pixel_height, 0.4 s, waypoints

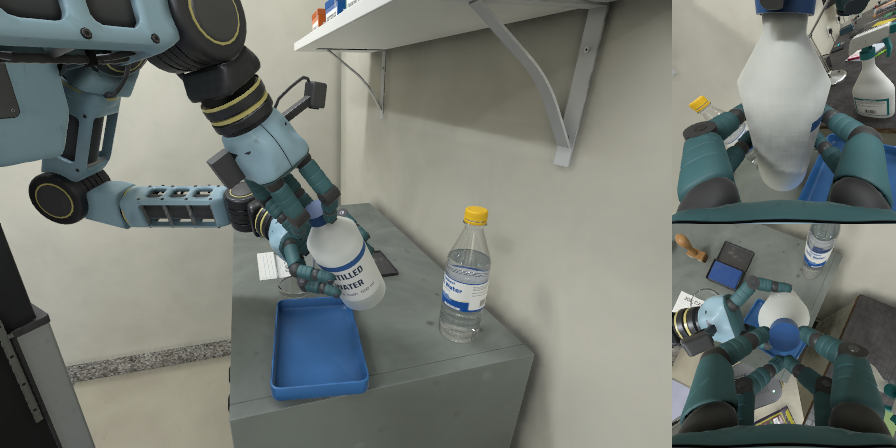R -35 149 388, 36 87 34, 63 4 -78, 25, tips 19 -20 129, 19 21 131, -19 5 130, -19 -5 130. L 14 232 432, 76 15 -64, -61 50 -61, 58, tips 18 37 131, 19 -37 131, -19 -39 131, -19 38 131. Camera 387, 0 38 93, 100 0 0

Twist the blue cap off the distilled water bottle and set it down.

R317216242459402461485t500526487i500459475m500465470r500535470 L346261155500500500485t500473493i500544484m500545484r500455483
